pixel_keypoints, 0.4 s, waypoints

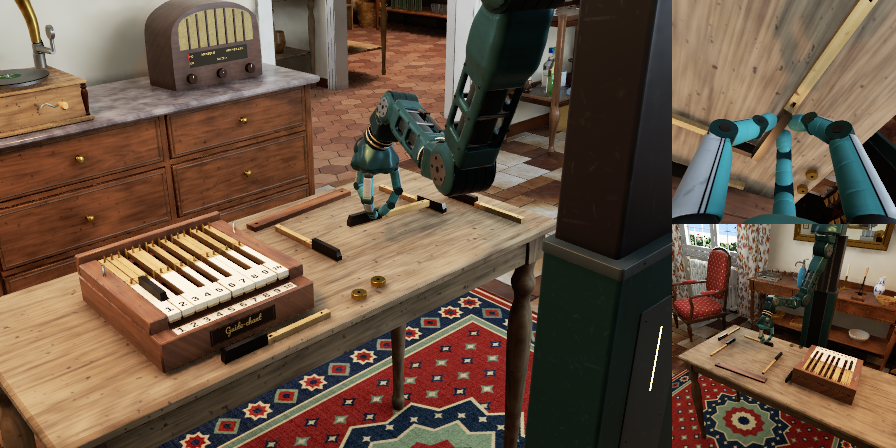R 83 -29 1567, 3 92 40, 62 30 -72, 13, tips 0 -18 152, 12 7 151, -10 6 151. Base. Camera 680, -3 -92 -40

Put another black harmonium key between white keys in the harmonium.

R535396496532476493538479500t500504498i500498499m500497499 B500500500
